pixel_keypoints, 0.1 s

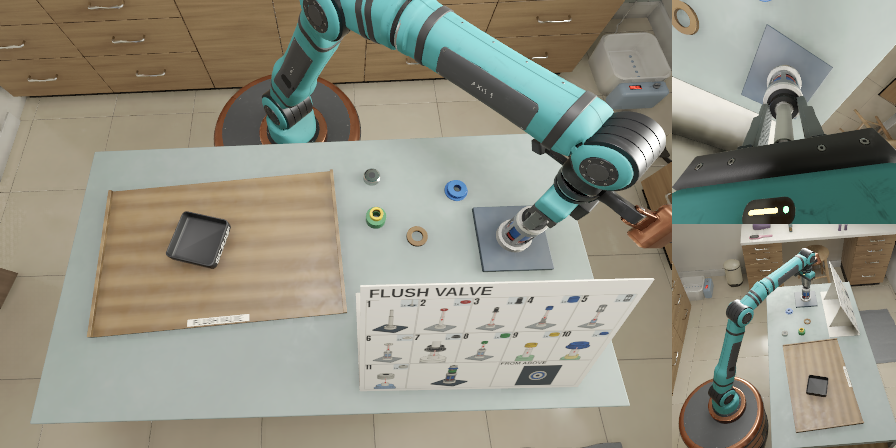R 386 -16 718, 3 37 93, 73 -64 23, 36. Base. Camera 1688, -3 -37 -93

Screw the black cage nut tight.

R735444500692509494707465506 B500500500
